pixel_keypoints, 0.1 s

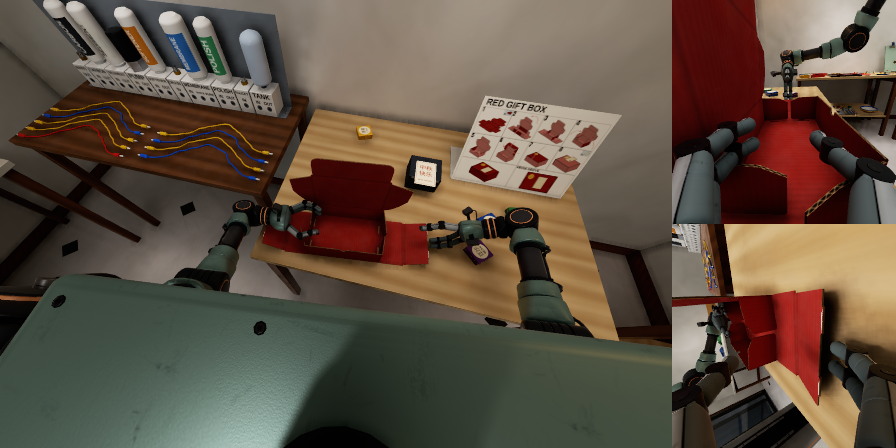R 305 39 729, -82 16 54, 55 45 70, 99, tips 0 -59 145, 12 58 147, -12 58 146. L -66 -9 743, 99 11 2, -9 92 -37, 57, tips 0 37 145, 12 -39 146, -12 -35 146. Base. Camera 739, 0 -47 -88

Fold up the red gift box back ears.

R630508509583503502593528511t500500500i500500500m500500500 L444494517478517511481482520t500503500i500500500m500496500 B500500500
